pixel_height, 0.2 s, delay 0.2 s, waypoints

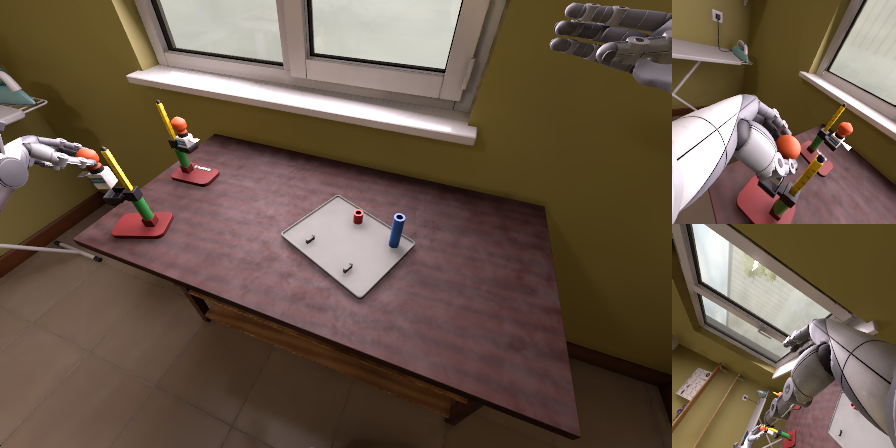R 283 82 376, -97 -8 22, 21 2 98, 104, tips 9 -10 133, 25 112 135, 7 113 135, -11 113 131. L -589 383 589, 53 61 59, 74 0 -67, 35, tips 14 -25 134, 25 -76 135, 7 -75 135, -11 -46 60. Base. Camera 622, 0 72 70, 100 0 0

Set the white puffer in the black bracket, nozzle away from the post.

R593029540500500500500 L088161225500499500486t498489498i499505499m500505499r500501501 B499499500
